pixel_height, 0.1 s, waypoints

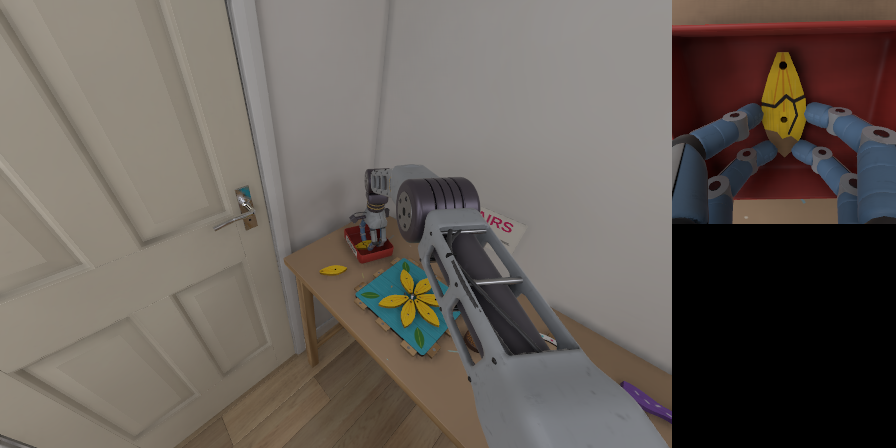R 133 615 704, 0 100 0, -34 0 94, 33, tips 19 -24 146, 18 25 146, -18 14 146, -18 -14 146. Head 15 37. Camera 634, 0 60 80, 100 0 0

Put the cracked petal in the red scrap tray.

R371238029501499500504t500498500i500502500m500501500r500498500 E503500
